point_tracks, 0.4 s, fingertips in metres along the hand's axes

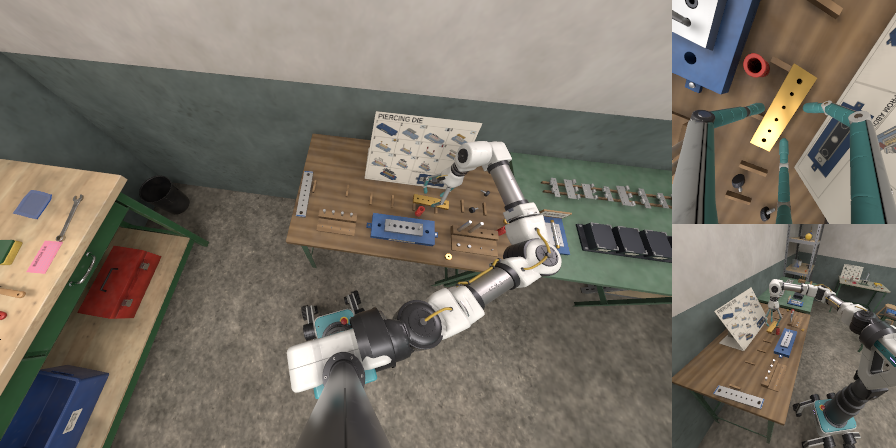R 439 -120 1006, -4 37 93, 21 -90 37, 67, tips 0 -40 200, 34 20 200, -35 20 200. Base. Camera 938, -1 -37 -93
0: (446.0, 181.7, 0.895)
1: (432.3, 204.7, 0.990)
2: (433.2, 188.0, 1.022)
3 thumb: (0.000, -0.040, 0.200)
4 index: (0.034, 0.020, 0.200)
5 middle: (-0.035, 0.020, 0.200)
base: (0.000, 0.000, 0.000)

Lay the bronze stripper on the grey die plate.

0: (444.7, 183.3, 0.906)
1: (431.2, 205.9, 1.001)
2: (432.2, 189.3, 1.034)
4 index: (0.035, 0.020, 0.200)
